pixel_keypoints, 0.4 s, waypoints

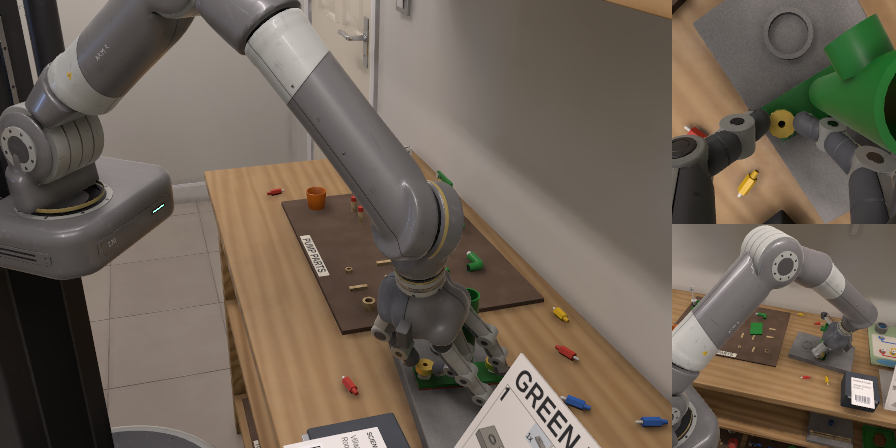R 124 186 965, 13 69 71, 89 24 -40, 19, tips 0 -24 175, 30 95 176, 0 18 178, -30 103 173. Camera 675, 0 -89 -46

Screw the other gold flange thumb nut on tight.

R565613520582695504591712500t500501500i500500499m500498500r500501500
